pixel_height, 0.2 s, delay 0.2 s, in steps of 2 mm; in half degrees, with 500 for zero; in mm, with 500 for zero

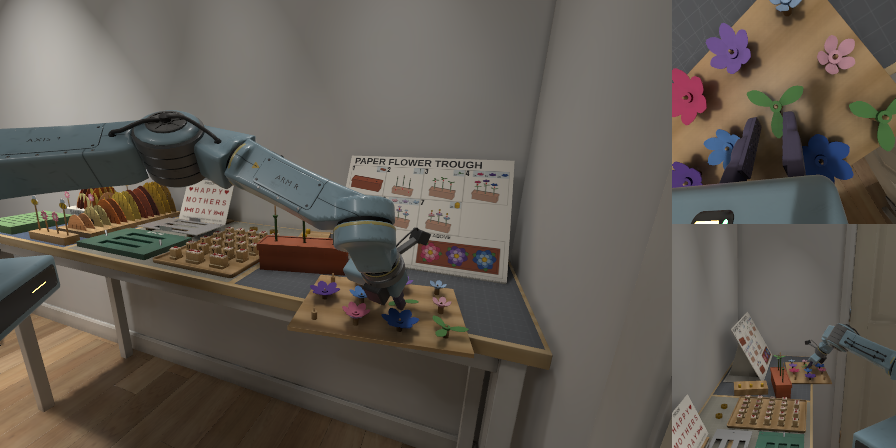R 114 273 487, 38 83 41, 75 -1 -67, 27. Camera 1084, 0 26 97, 100 -2 0

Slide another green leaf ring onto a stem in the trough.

R396301405500500500486
